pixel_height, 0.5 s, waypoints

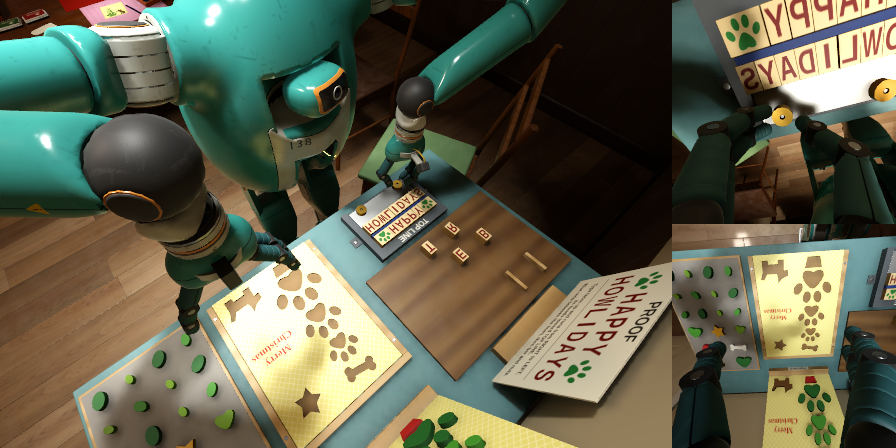R -134 398 150, 0 100 0, 78 0 63, 126, tips 0 -75 146, 12 74 147, -12 74 147. L 136 616 512, -1 100 0, -94 -1 -35, 25, tips 0 21 146, 12 -21 146, -12 -21 147. Base. Camera 664, -2 85 53, 100 3 0

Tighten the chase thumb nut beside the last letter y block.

R242288265500500500500 L397179048501374500499t500499500i500500500m500500500 B500500500
